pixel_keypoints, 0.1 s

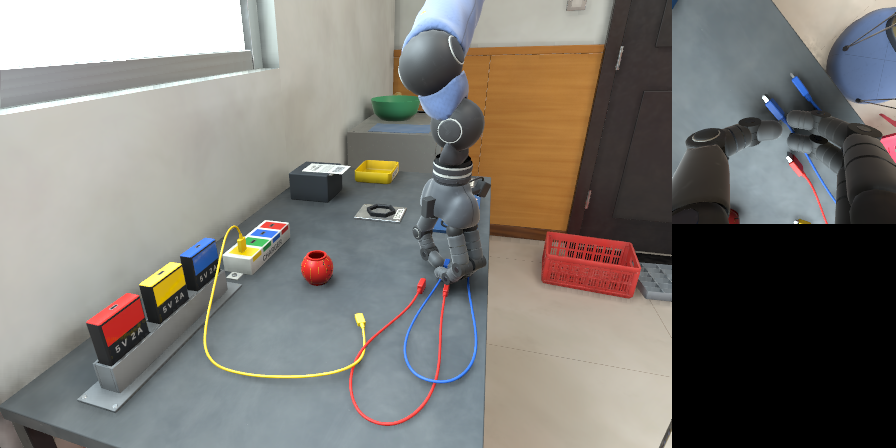R 189 82 751, 4 87 49, 44 42 -79, 5, tips 0 -14 158, 15 13 160, -15 15 159. Base. Camera 397, -3 -91 -40

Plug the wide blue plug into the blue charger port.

R609486503600567504606576510t500503500i500495500m500497501
